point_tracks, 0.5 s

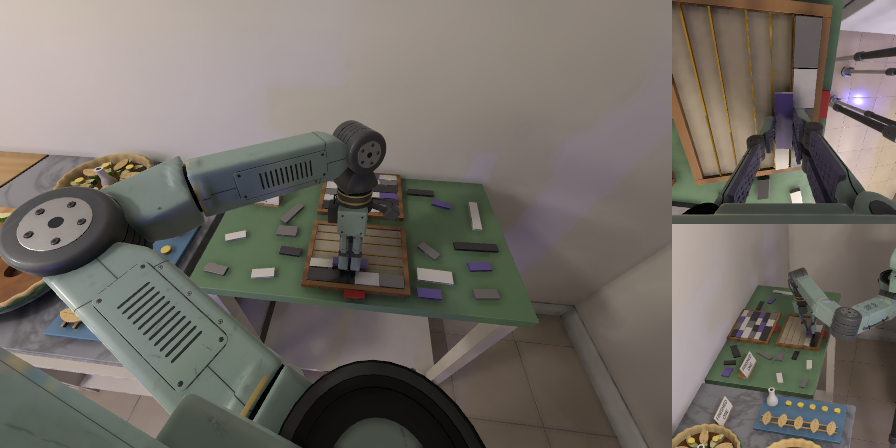R 30 72 564, -2 79 61, -10 60 -79, 21. Base. Head 22 48. Camera 1314, 0 -67 -74
0: (352.2, 210.7, 0.491)
1: (349.5, 249.5, 0.581)
2: (348.3, 263.0, 0.548)
base: (0.000, 0.000, 0.000)
head: (0.377, 0.838)

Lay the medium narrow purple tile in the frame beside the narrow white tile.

0: (352.3, 214.0, 0.498)
1: (349.6, 252.8, 0.585)
2: (348.4, 264.4, 0.557)
